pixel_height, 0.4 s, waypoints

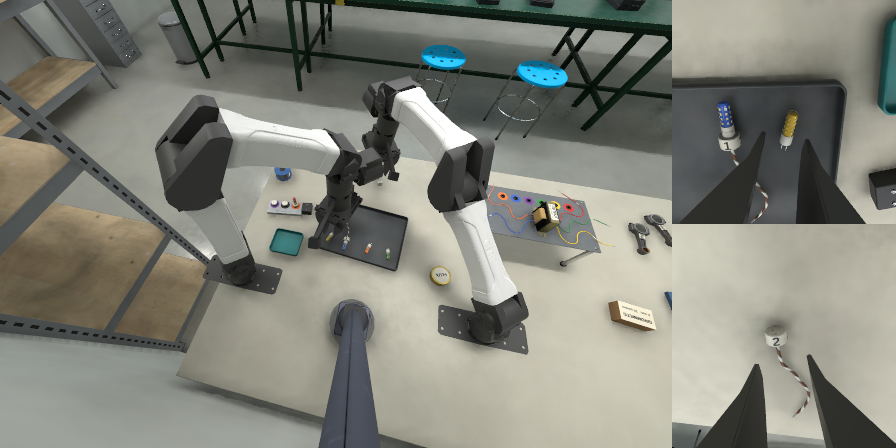R 135 582 517, -5 99 12, -97 -2 -25, 33. L -16 583 311, 0 100 1, -85 -1 52, 27. Camera 629, 0 86 50, 100 0 0

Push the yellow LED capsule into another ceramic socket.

R379181018496505497499 L328233032500502499500
